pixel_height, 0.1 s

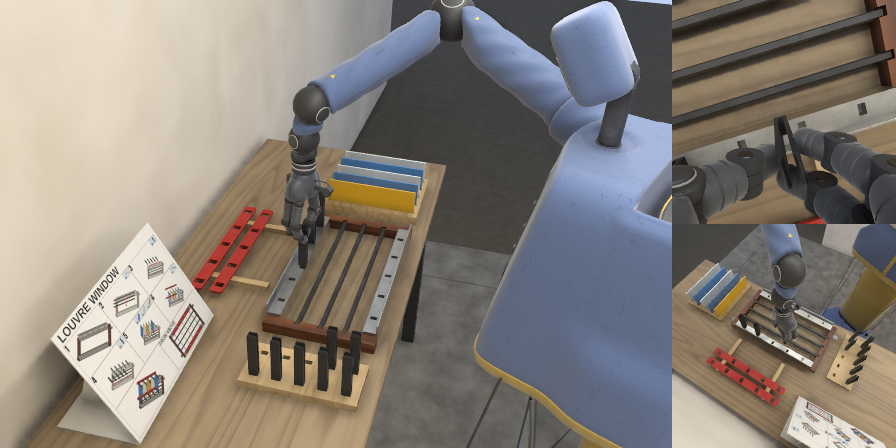R -57 1035 1515, -1 100 -7, -58 -6 -81, 0, tips 0 -12 176, 15 15 178, -15 5 176. Base. Camera 1213, 2 55 83, 100 -3 0

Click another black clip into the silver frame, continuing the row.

R301220176499501500499t500520490i500478490m500490496 B500500500
